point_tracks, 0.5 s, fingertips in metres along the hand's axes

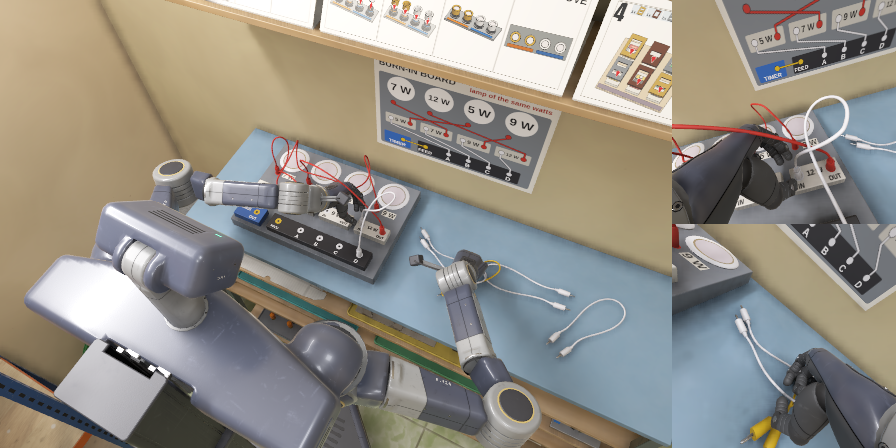R 309 138 1311, 9 54 83, 47 -76 45, 8, tips 17 30 106, 18 63 108, 6 43 74, -10 40 66, -22 39 60. L 51 -26 1334, 45 59 67, -35 80 -48, 26, tips 15 -26 124, 24 -66 125, 6 -68 125, -10 -40 65, -21 -40 59. Base. Camera 1202, -9 -54 -83
0: (463.3, 254.3, 1.211)
1: (455.6, 282.3, 1.305)
2: (459.6, 273.4, 1.317)
3 thumb: (0.017, 0.030, 0.106)
4 index: (0.018, 0.063, 0.108)
5 middle: (0.006, 0.043, 0.074)
6 ring: (-0.010, 0.040, 0.066)
7 little: (-0.022, 0.039, 0.060)
10: (333.7, 182.8, 1.254)
11: (351.8, 220.2, 1.323)
12: (357.7, 206.0, 1.345)
13 thumb: (0.015, -0.026, 0.124)
14 index: (0.024, -0.066, 0.125)
15 middle: (0.006, -0.068, 0.125)
16 ring: (-0.010, -0.040, 0.065)
17 little: (-0.021, -0.040, 0.059)
base: (0.000, 0.000, 0.000)

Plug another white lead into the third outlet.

0: (462.7, 255.8, 1.216)
1: (455.7, 282.4, 1.312)
2: (458.7, 275.9, 1.321)
3 thumb: (0.017, 0.035, 0.106)
4 index: (0.019, 0.053, 0.108)
5 middle: (0.006, 0.044, 0.074)
7 little: (-0.021, 0.039, 0.060)
10: (314.4, 197.2, 1.209)
11: (334.1, 235.2, 1.278)
12: (340.5, 220.1, 1.301)
13 thumb: (0.015, -0.026, 0.125)
14 index: (0.024, -0.068, 0.125)
15 middle: (0.006, -0.067, 0.125)
16 ring: (-0.010, -0.040, 0.066)
